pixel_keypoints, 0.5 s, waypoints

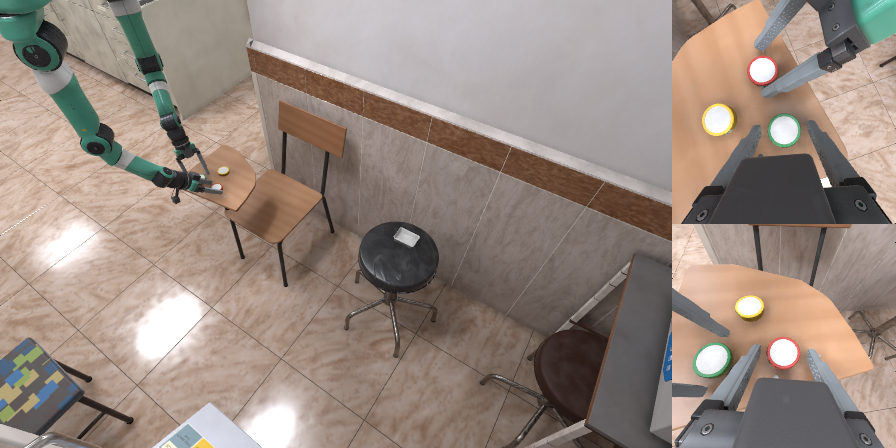R -506 -153 1629, 51 7 86, 70 55 -46, 68. L -583 -203 1668, 28 81 52, -77 51 -38, 68. Base. Camera 1880, -2 -62 -79

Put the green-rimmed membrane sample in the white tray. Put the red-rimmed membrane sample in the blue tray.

R356437503375437501384451505 L351391502356436503371423500 B500500500
